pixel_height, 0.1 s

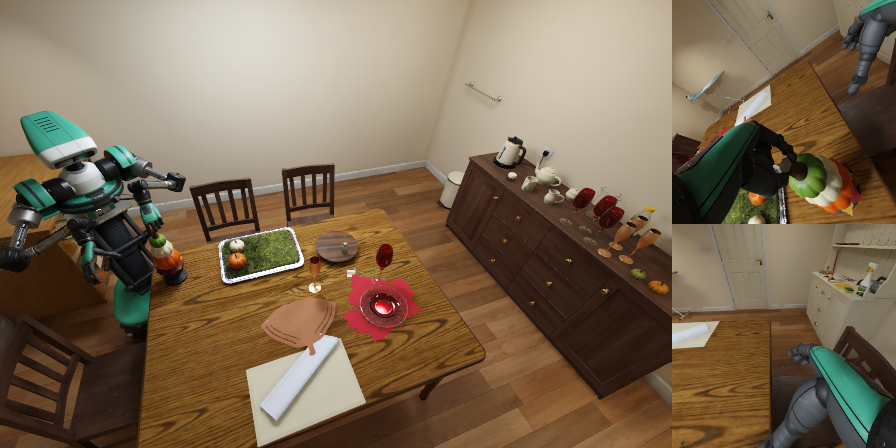R -928 1079 833, 58 82 -3, -5 0 -100, 96, tips 15 -23 117, 21 117 118, 4 117 119, -13 118 115, -28 115 95. L -822 1056 1041, 0 100 0, -55 0 84, 0, tips 4 -35 123, 28 -55 126, 7 -44 69, -10 -41 62, -21 -41 56. Base. Camera 1414, 3 68 73, 100 -5 0

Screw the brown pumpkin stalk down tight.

R109267335t500500500i500500500m500500500r500500500l500500500 L153231358500500500505t497505500i502498499m500500499r500500499l500500500 B500500500
